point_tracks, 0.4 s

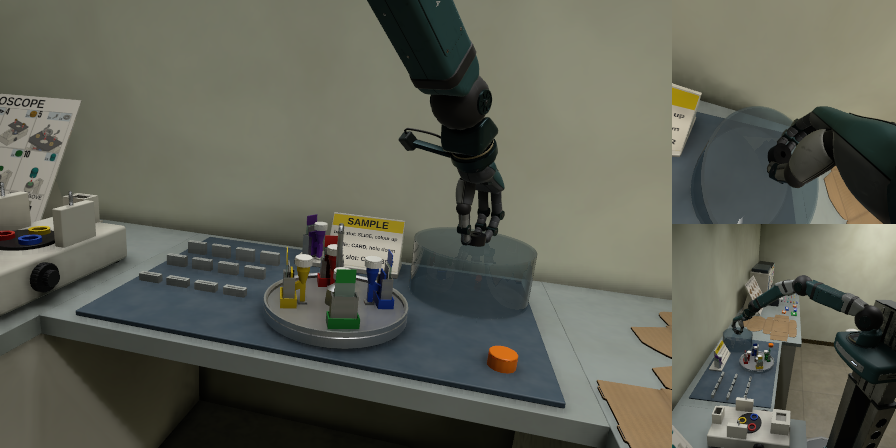R 221 18 777, -7 96 26, 72 -13 68, 28, tips 16 29 123, 21 71 124, 4 72 124. Base. Camera 313, 7 -96 -26
0: (483.2, 159.9, 0.746)
1: (464.1, 236.5, 0.761)
2: (479.7, 232.1, 0.793)
3: (0.016, 0.029, 0.123)
4: (0.021, 0.071, 0.124)
5: (0.004, 0.072, 0.124)
base: (0.000, 0.000, 0.000)

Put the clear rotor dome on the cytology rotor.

0: (483.8, 158.3, 0.745)
1: (467.4, 234.2, 0.766)
2: (477.7, 231.4, 0.787)
3: (0.017, 0.044, 0.119)
4: (0.021, 0.060, 0.122)
5: (0.004, 0.064, 0.124)
